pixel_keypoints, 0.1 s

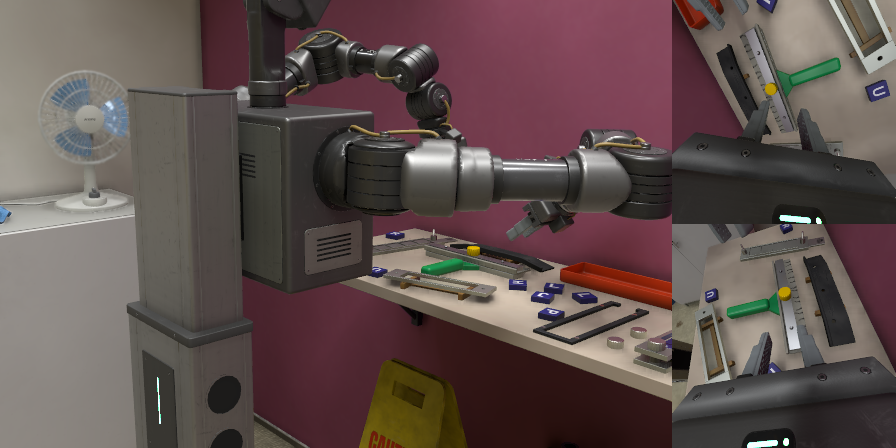R 375 17 1585, -49 49 72, 77 -14 62, 36. L 244 -57 1664, 24 95 18, -97 25 -3, 40. Base. Camera 468, 0 -98 -22

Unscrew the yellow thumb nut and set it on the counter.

R723466500673514500690508500 L622397506612481513640478504 B500500500
